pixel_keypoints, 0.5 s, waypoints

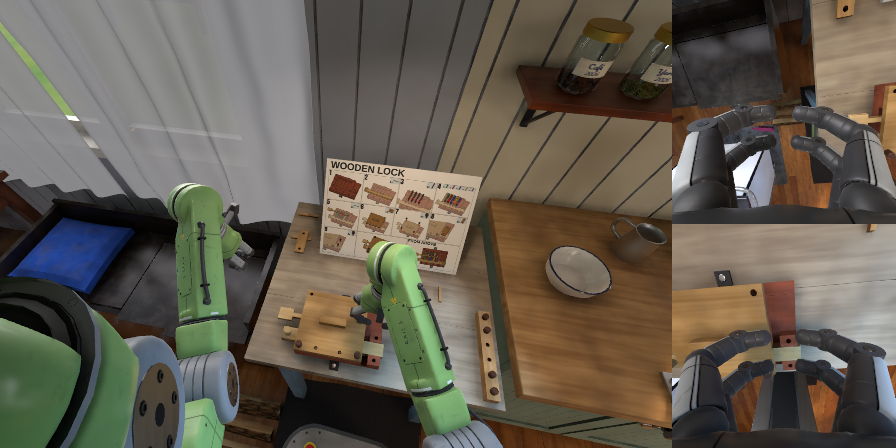R 102 232 757, 0 63 78, 97 19 -15, 23, tips 19 -20 130, 18 19 131, -18 19 130, -18 -20 130. L -267 88 788, -4 48 88, 93 33 -14, 15, tips 18 15 131, 18 -16 130, -18 -16 131, -18 16 131. Base. Camera 1650, 0 -62 -78

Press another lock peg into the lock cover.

R545612486529639489550647488t499500500i500500500m500500500r500500500 L378523485397556489388550487t500500500i500500500m500500500r500500500 B513498495
